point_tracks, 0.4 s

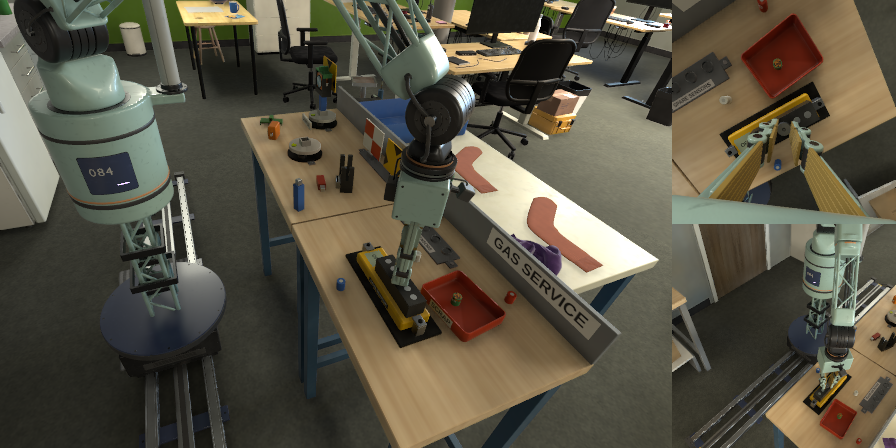R 136 94 769, -6 78 62, -26 59 -76, 24. Camera 646, 5 -78 -62
0: (412.3, 223.0, 0.694)
1: (402.8, 261.5, 0.785)
2: (400.0, 276.0, 0.752)

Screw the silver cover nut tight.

0: (412.5, 222.9, 0.694)
1: (403.1, 259.8, 0.789)
2: (399.8, 277.8, 0.748)
